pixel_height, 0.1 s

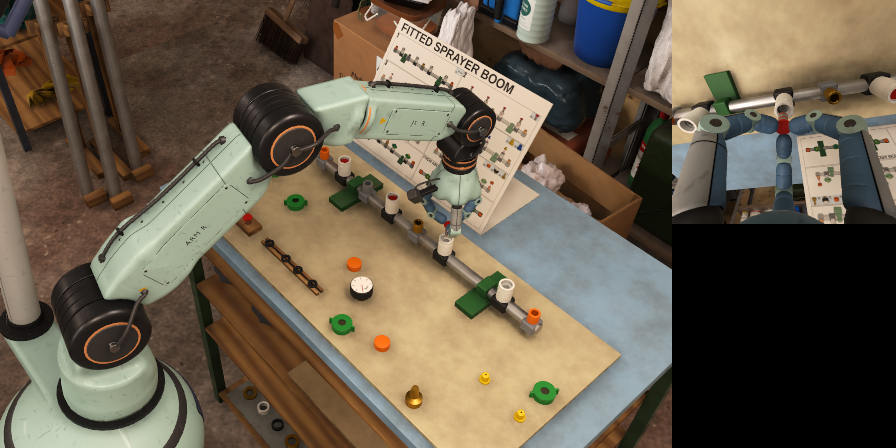R 214 984 973, 0 100 0, 0 0 100, 13, tips 0 -16 133, 12 8 133, -12 7 132. Base. Camera 1104, 0 71 70, 100 0 0

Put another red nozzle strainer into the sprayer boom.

R447229107500500500487t500503498i496498497m503499498
